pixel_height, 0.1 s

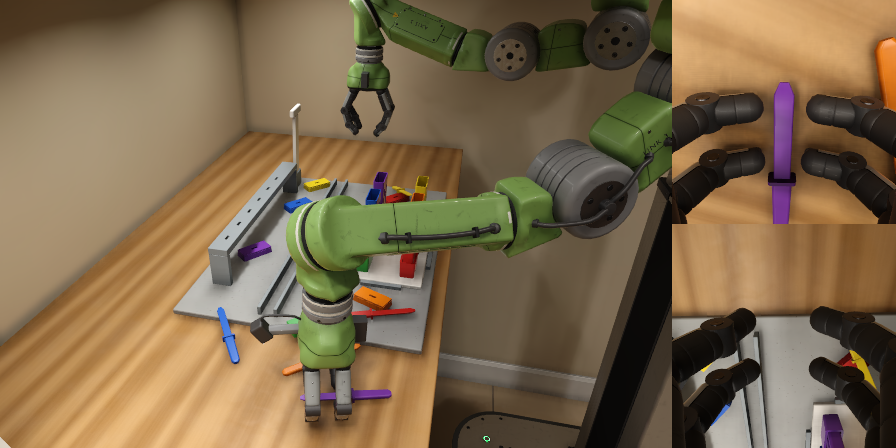R 71 409 1185, 0 100 0, 97 0 -24, 32, tips 18 -24 147, 18 24 146, -18 24 147, -18 -24 147. L -18 548 502, -4 100 -1, -9 0 100, 23, tips 18 19 131, 18 -19 131, -18 -19 130, -18 19 131. Base. Camera 549, 0 49 87, 100 0 0

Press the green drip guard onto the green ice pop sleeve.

R367126140500500500501t500500500i500500500m500500500r500500500 L321385016500498500498t500499500i500501500m500500500r500500500 B500500500
